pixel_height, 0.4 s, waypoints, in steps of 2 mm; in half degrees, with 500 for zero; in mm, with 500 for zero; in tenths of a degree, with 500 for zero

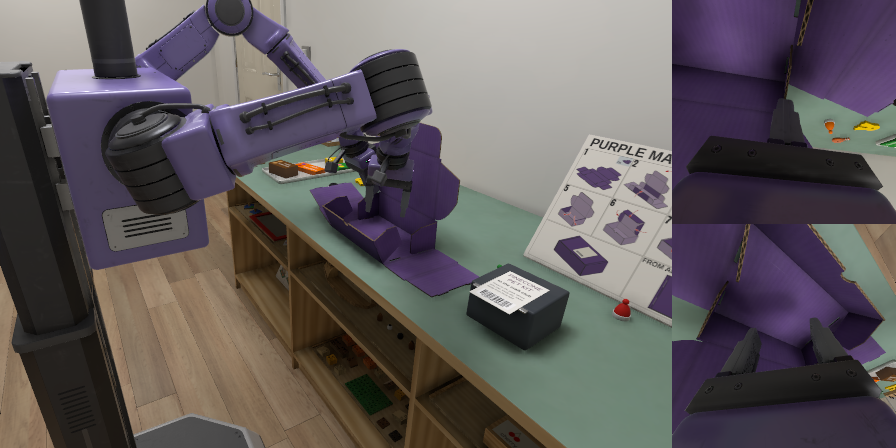R 122 382 933, -2 97 25, -98 -7 21, 70. L 102 390 1080, 38 90 20, -47 0 88, 0. Base. Camera 1274, 1 42 91, 100 -1 0

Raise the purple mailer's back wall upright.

R390203460482442473503 L371191437500500502500 B500500500
